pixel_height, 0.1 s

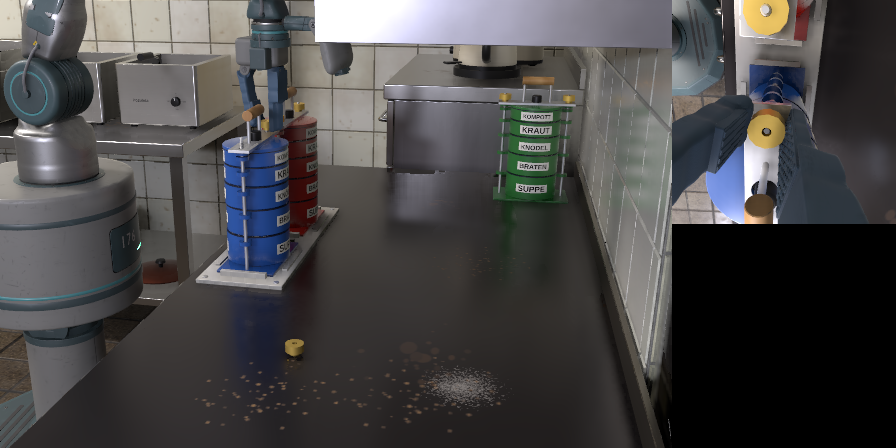R -112 267 1365, 0 100 1, 90 0 -44, 24. Base. Camera 505, 0 32 95, 100 0 0

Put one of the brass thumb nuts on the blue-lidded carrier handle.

R270124237499553500476 B500500500
